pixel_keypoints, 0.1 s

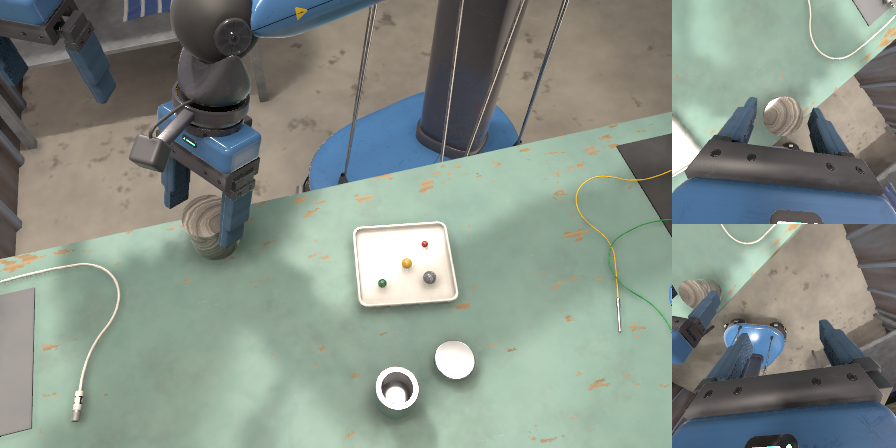R -290 -153 593, 3 50 87, -97 -21 15, 94. L -145 -12 622, -20 72 66, -79 -52 32, 72. Camera 596, -3 -49 -87

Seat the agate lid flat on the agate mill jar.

R160137500 L373335487336444489397509488
